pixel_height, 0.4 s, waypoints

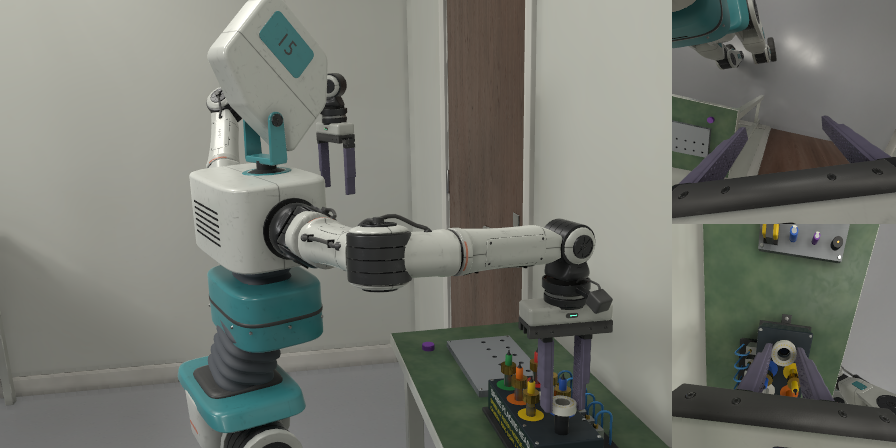R 328 530 959, 0 100 0, -100 0 -8, 40. L -12 309 1732, 0 100 0, -46 0 89, 128. Base. Camera 652, -1 23 97, 100 5 0

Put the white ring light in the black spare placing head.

R561405113500500500494 B500500500
